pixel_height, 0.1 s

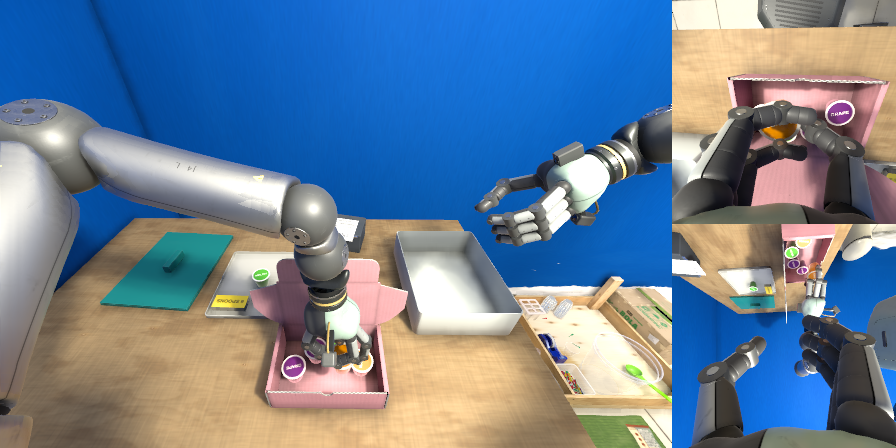R 260 251 369, -82 57 1, 0 1 -100, 42, tips 0 -31 145, 23 29 147, 0 29 147, -23 29 147. L 3 489 261, 11 99 -11, -99 12 8, 40, tips 0 24 144, 23 18 116, 0 -34 147, -23 19 115. Base. Camera 616, 0 59 81, 100 0 0

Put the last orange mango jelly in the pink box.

R493215365500500500501t500500500i500500500m500500500r500500500 L341357125501500499485t500496499i500500500m500505500r500500500 B500500500
